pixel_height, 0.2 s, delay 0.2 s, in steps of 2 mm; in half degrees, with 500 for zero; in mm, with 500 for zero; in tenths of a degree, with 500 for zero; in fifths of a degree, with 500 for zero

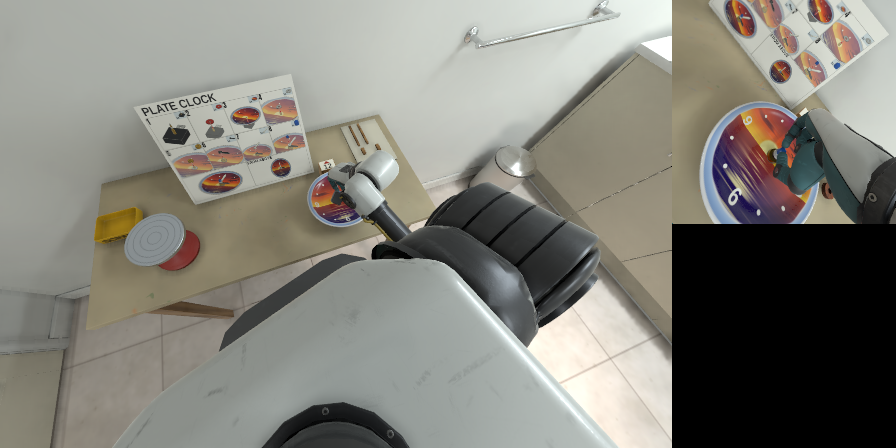R 12 591 378, 0 100 0, -65 0 76, 2, tips 18 33 107, 19 56 108, 6 44 65, -10 42 57, -22 41 52. Base. Head -35 65. Camera 1505, 0 91 42, 100 0 0

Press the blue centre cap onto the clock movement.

R339192458500500500498t500503498i501495497m500500501r500500500l500500500 B500500500 E501500
